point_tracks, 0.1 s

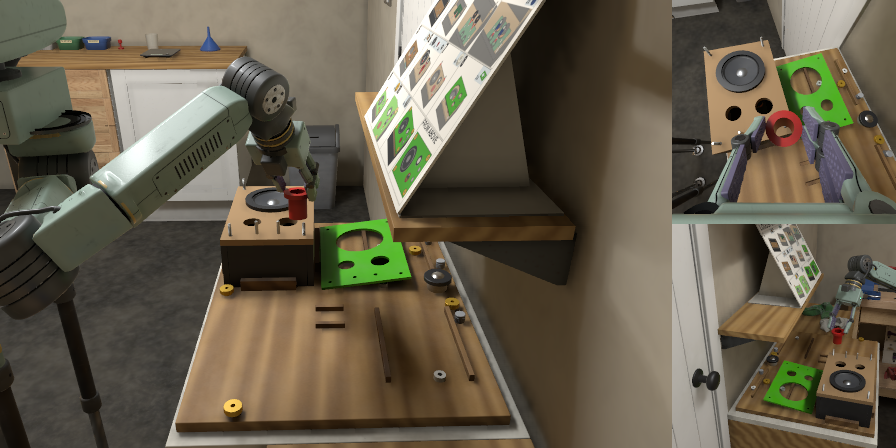R -69 -69 971, 16 46 87, 97 8 -22, 47. Base. Camera 590, 0 -90 -44
0: (277.9, 142.6, 0.866)
1: (276.9, 182.0, 0.978)
2: (313.6, 184.5, 0.964)
base: (0.000, 0.000, 0.000)

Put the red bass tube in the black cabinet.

0: (261.0, 142.4, 0.897)
1: (257.8, 179.5, 1.007)
2: (289.2, 180.8, 1.002)
